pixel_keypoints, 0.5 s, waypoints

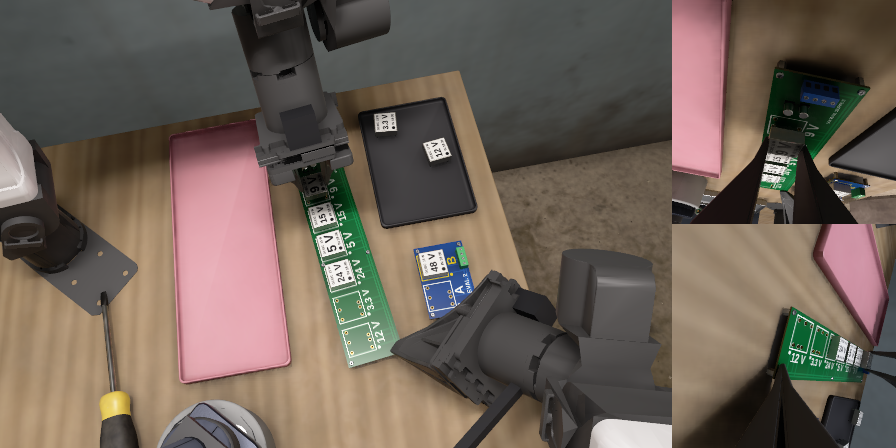R 62 119 538, -55 -17 82, -59 -61 -53, 0. L -26 -49 604, 20 79 58, 96 -27 4, 24. Camera 562, -9 -41 -91

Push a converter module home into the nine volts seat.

R664766502570693502559678502 L447274507491426506460439506
